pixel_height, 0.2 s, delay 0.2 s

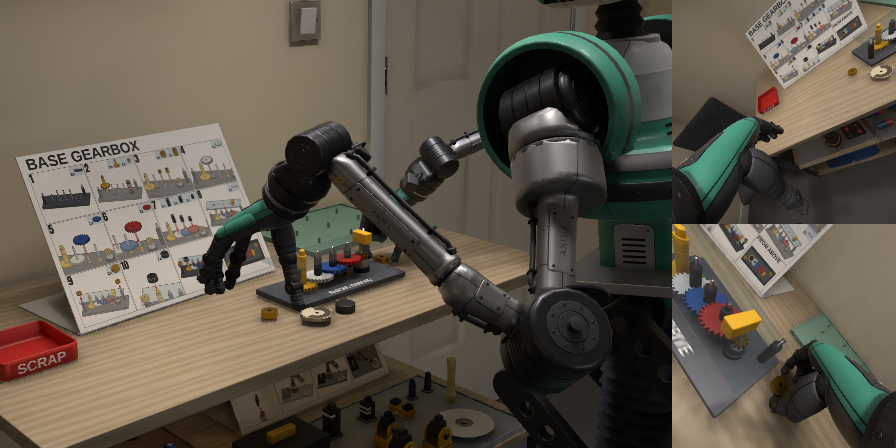R 87 559 1721, 0 100 0, -91 0 40, 23, tips 15 20 124, 16 74 125, 6 44 74, -10 40 66, -21 39 60. L -94 406 1099, 0 100 0, 80 0 -59, 96, tips 15 12 123, 21 -106 124, 4 -106 125, -13 -107 122, -28 -104 102. Base. Camera 580, 0 28 96, 100 0 0

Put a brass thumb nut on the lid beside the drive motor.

R381255017500500500496t500506500i500497500m500499500r500500500l500500500 L260290174 B500500500
